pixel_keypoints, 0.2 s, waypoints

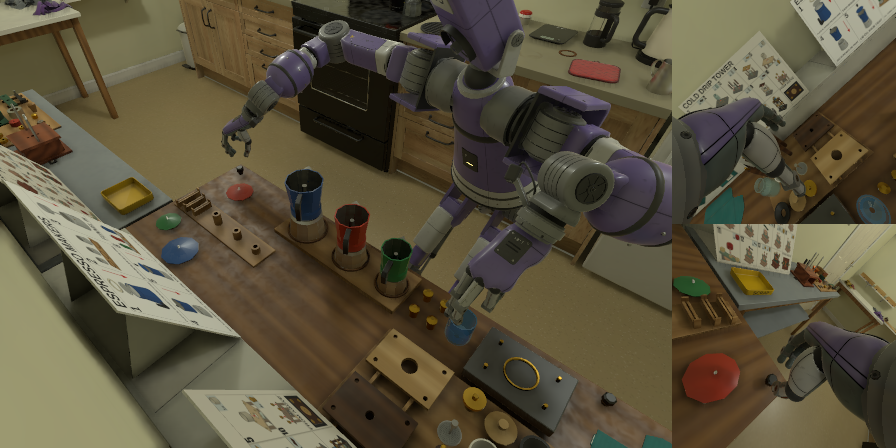R -310 -229 1294, 1 72 70, -97 -16 17, 30, tips 15 25 124, 24 70 125, 6 70 125, -10 40 66. L 225 116 640, 0 71 70, 81 -41 42, 93, tips 15 7 125, 24 -101 125, 6 -101 125, -10 -40 66. Base. Camera 832, 0 -72 -70

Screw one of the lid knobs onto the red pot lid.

R394343515409395514392391514t500497500i500501500m500501500r500500500 L661531500663581501614635498t500500500i500500500m500500500r500500500 B500500500
